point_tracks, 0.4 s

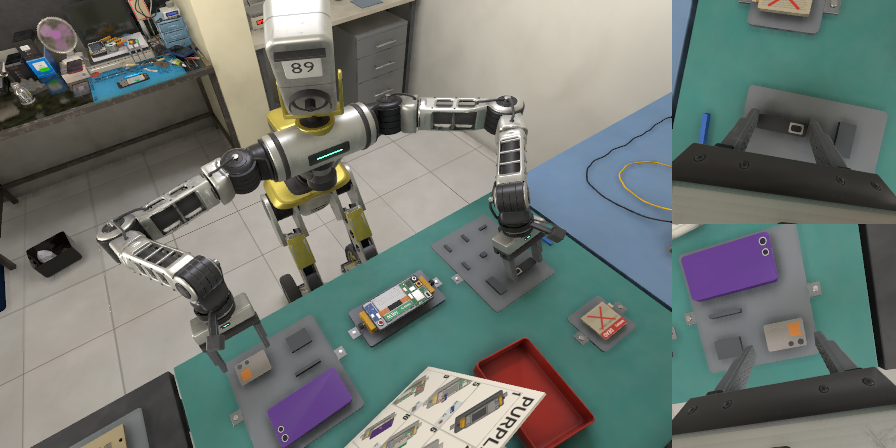R -187 261 703, 23 81 53, -85 44 -29, 82. L 456 100 836, 42 75 51, -82 55 -13, 68. Base. Camera 763, -7 -64 -76
0: (218.6, 311.8, 0.639)
1: (265.8, 338.4, 0.718)
2: (219.2, 365.7, 0.688)
10: (516.5, 227.7, 0.774)
11: (510.1, 275.1, 0.830)
12: (537.6, 254.4, 0.841)
base: (0.000, 0.000, 0.000)

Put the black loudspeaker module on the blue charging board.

10: (518.1, 226.2, 0.769)
11: (512.1, 273.4, 0.825)
12: (538.6, 253.6, 0.836)
